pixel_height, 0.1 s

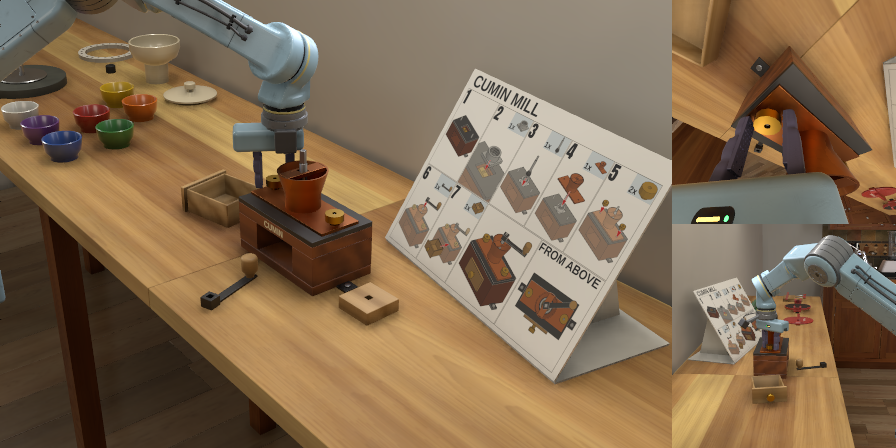R -74 561 1255, 0 100 1, 100 0 9, 35. Base. Camera 672, 0 45 89, 100 -1 0

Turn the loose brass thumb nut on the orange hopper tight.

R283175112500441499500 B500500500
